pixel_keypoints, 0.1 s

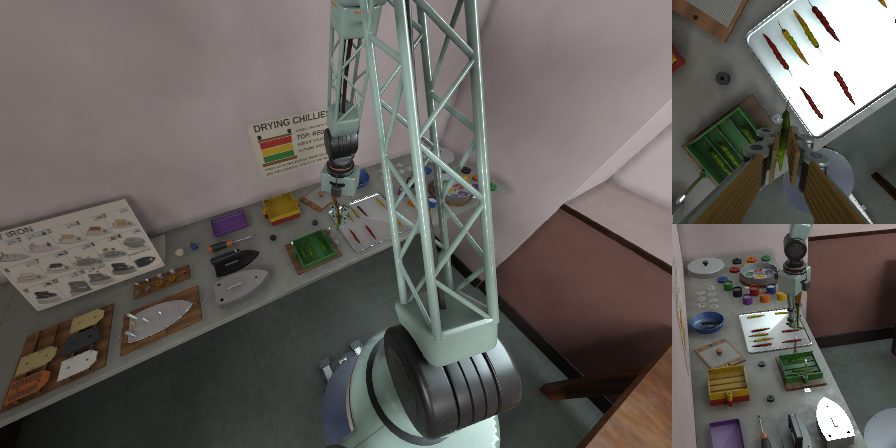R 17 -24 921, 1 66 75, 96 20 -19, 11. Base. Head -28 49. Camera 838, 0 -66 -75

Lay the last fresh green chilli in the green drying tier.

R493460484492494481496493489 E501499
